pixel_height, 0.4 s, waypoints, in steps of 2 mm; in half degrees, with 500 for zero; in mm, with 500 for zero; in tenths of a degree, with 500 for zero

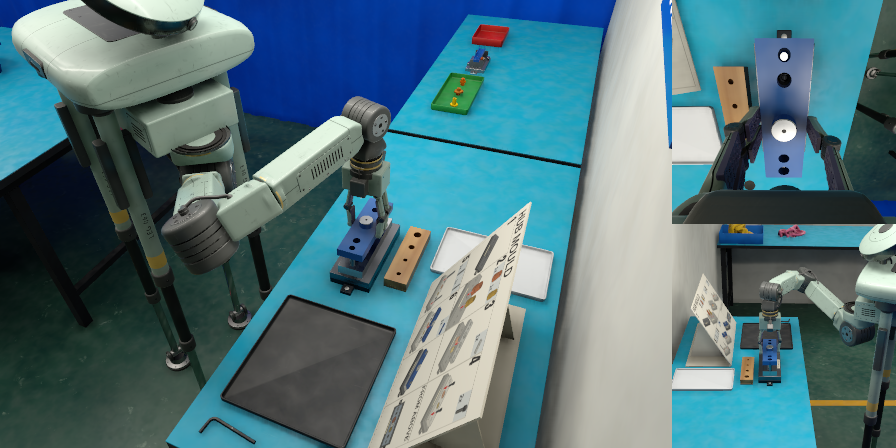R 33 714 833, 0 100 0, -91 0 41, 56. Base. Camera 1620, -3 65 76, 100 4 0

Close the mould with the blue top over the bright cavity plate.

R365221452500500500490 B500500500
